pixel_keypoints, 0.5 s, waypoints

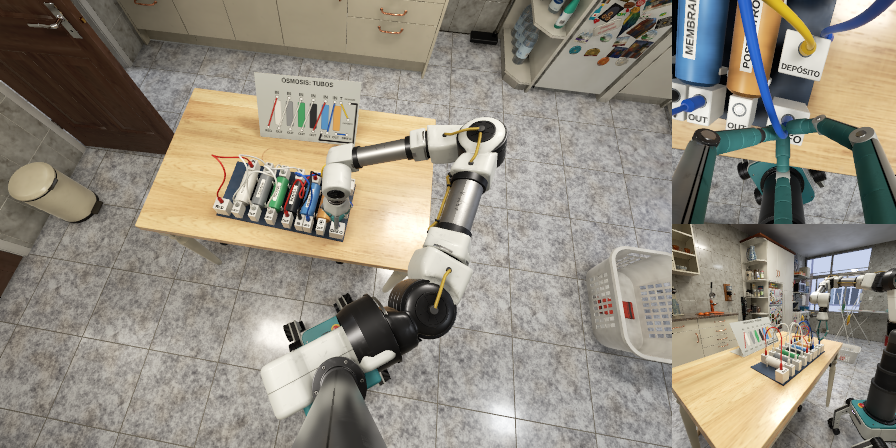R 1 -9 1088, 0 35 94, 87 46 -17, 0, tips 0 -4 199, 9 4 199, -5 1 199. Base. Camera 1120, 0 -36 -93

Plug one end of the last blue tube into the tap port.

R500480526489490529513509516t500539479i450473469m549473467 B500500500
